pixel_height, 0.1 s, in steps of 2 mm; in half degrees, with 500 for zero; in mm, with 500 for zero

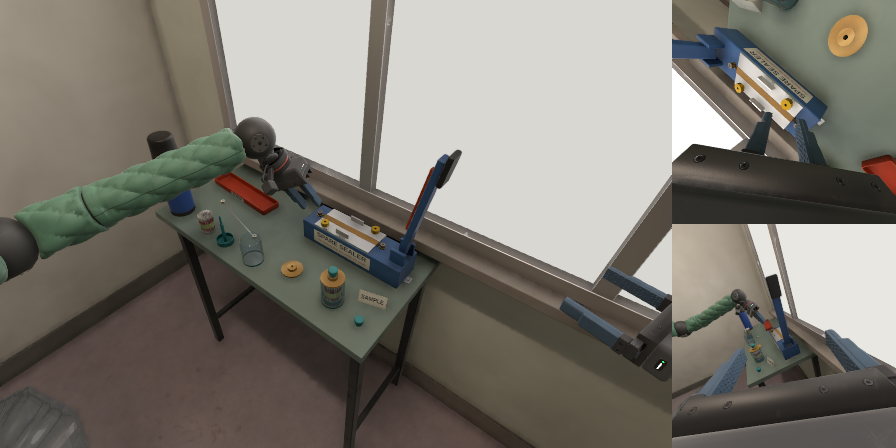R 382 417 342, -54 7 84, 84 5 54, 110. L -58 548 723, 53 85 5, -81 48 33, 33. Camera 1408, 1 65 76, 100 -1 0

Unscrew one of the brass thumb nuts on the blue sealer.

R593290496500500500500 L310202428524543510500
